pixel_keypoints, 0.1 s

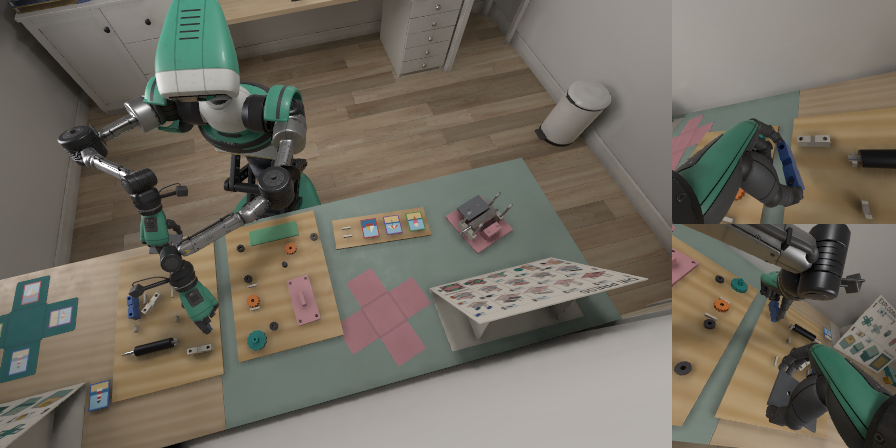R -480 57 964, 3 36 93, 2 93 -36, 53, tips 16 12 124, 24 80 126, 6 80 125, -10 43 56, -22 42 51. L -388 275 919, -15 57 81, -65 -67 35, 43, tips 15 -6 125, 16 -85 125, 6 -43 64, -9 -41 57, -21 -41 52. Base. Camera 1021, -4 -43 -90

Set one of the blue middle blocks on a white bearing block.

R301527469328530471323558477t501515499i499492500m500493499r500500500l501500501 L359609484364620485371642490t502469496i502530495m500499499r499499499l500500500 B500500500
